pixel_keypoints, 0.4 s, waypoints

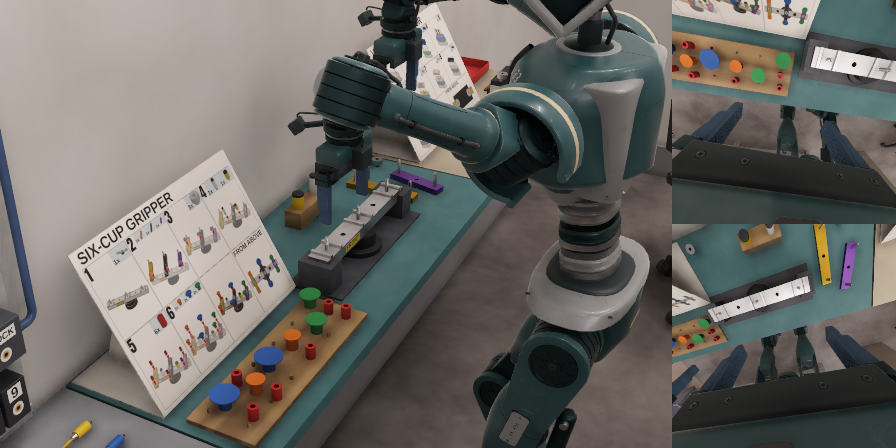R 118 -253 1827, 0 86 50, 53 -43 73, 110. L 14 -38 1620, 0 86 50, 53 -43 73, 110. Base. Camera 1027, 0 -86 -50

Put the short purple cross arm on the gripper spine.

R561216499543322499575289499 L507372499 B564484541
